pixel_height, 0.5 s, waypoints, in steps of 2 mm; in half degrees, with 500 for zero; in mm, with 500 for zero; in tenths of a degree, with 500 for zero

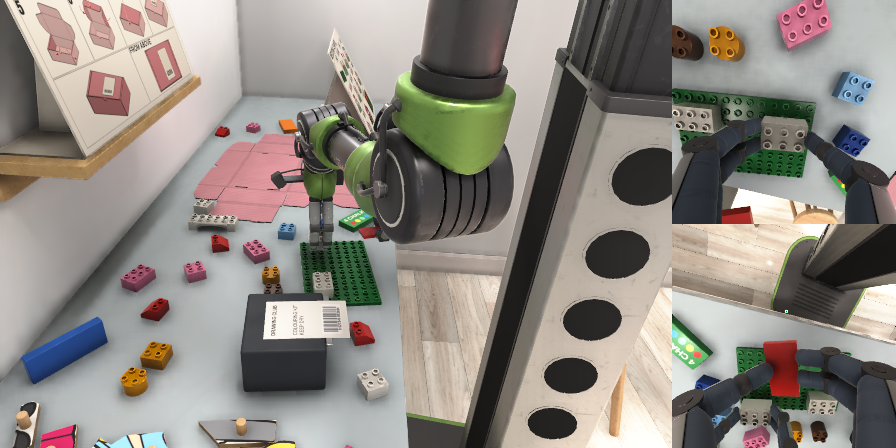R 98 457 761, 0 100 0, 26 0 -97, 21, tips 0 -19 129, 12 19 130, -12 19 131. L -17 480 787, 0 100 -2, -12 2 99, 41, tips 0 29 144, 12 -29 146, -12 -30 146. Base. Camera 1281, 2 50 86, 100 -3 0

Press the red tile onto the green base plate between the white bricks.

R381231412500500500485t500507496i500496499m500497500 L317245387499500500485t500476492i500522494m500521494
